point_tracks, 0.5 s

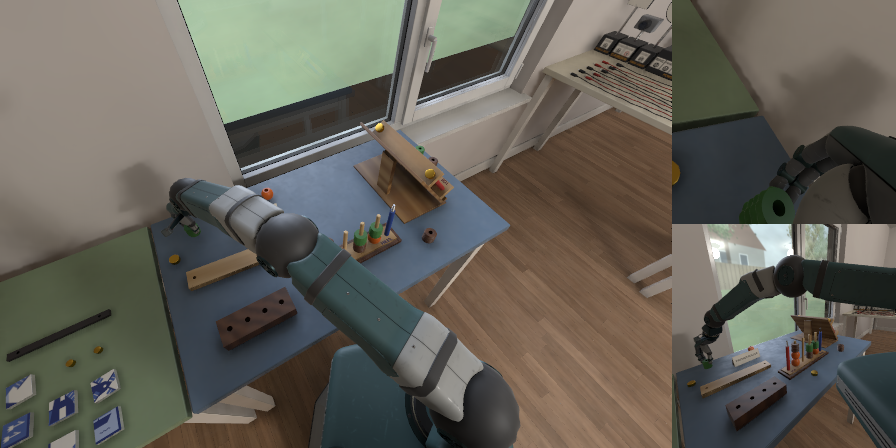R -440 6 840, 0 58 81, -79 -50 35, 31, tips 15 24 124, 24 70 125, 6 69 125. Base. Camera 1530, 0 -59 -81
0: (170.7, 199.1, 0.743)
1: (194.8, 229.3, 0.831)
2: (184.6, 220.9, 0.849)
3: (0.015, 0.024, 0.124)
4: (0.024, 0.070, 0.125)
5: (0.006, 0.069, 0.125)
base: (0.000, 0.000, 0.000)

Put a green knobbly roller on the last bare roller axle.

0: (203.1, 191.3, 0.692)
1: (223.0, 223.5, 0.782)
2: (215.7, 216.6, 0.796)
3: (0.016, 0.043, 0.119)
4: (0.023, 0.061, 0.123)
5: (0.006, 0.059, 0.122)
